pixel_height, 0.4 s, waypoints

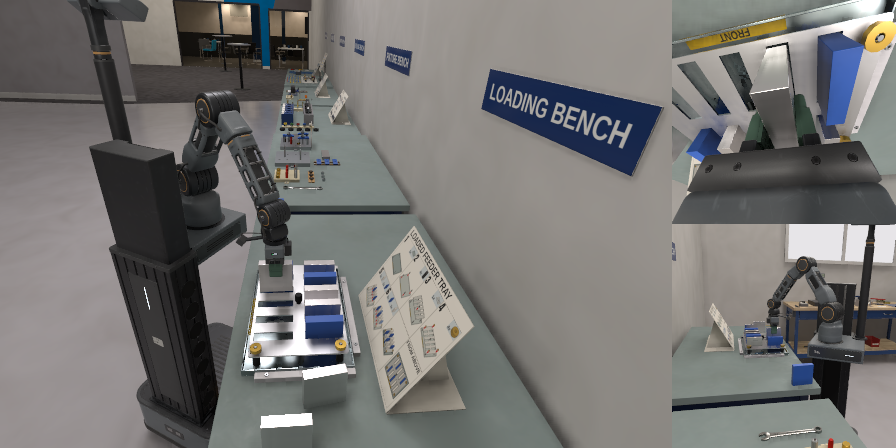R -152 653 910, 0 100 0, -10 0 99, 25. Base. Camera 779, 2 47 88, 100 -4 0

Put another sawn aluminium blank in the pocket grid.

R275278091500500501475 B500500500
